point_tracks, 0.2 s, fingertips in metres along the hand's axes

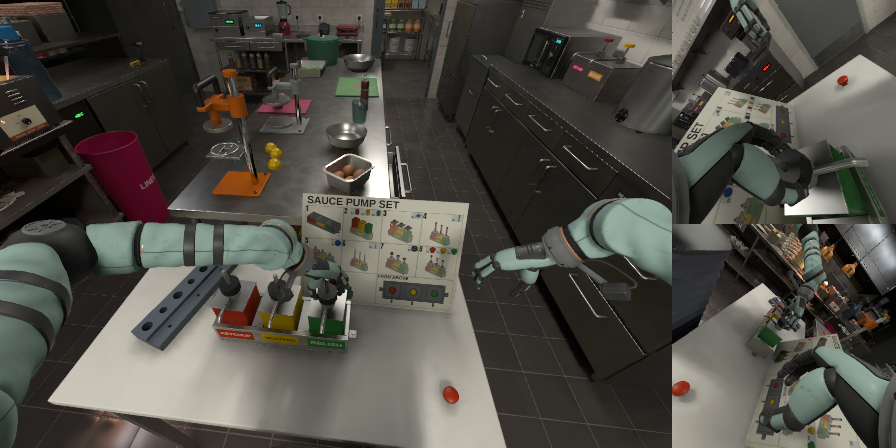R 302 119 513, 0 74 67, -94 -23 26, 44, tips 12 11 105, 18 67 106, 3 67 106. L -20 155 621, -1 75 66, -94 21 -25, 41, tips 13 -13 105, 20 -66 105, 5 -66 105. Base. Head 6 41. Camera 720, 0 -74 -67
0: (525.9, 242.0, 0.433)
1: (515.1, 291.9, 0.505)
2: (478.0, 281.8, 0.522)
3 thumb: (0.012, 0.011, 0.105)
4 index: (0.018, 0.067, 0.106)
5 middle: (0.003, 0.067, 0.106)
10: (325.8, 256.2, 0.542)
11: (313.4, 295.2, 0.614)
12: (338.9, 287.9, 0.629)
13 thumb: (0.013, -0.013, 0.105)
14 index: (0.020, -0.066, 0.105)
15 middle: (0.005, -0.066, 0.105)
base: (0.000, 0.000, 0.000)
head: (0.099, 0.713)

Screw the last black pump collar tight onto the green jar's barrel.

0: (525.8, 241.9, 0.433)
1: (515.2, 291.9, 0.505)
2: (477.7, 281.8, 0.522)
10: (325.4, 256.1, 0.542)
11: (316.4, 290.4, 0.624)
12: (336.3, 292.1, 0.621)
13 thumb: (0.012, -0.018, 0.104)
14 index: (0.020, -0.065, 0.105)
15 middle: (0.005, -0.063, 0.105)
head: (0.099, 0.714)
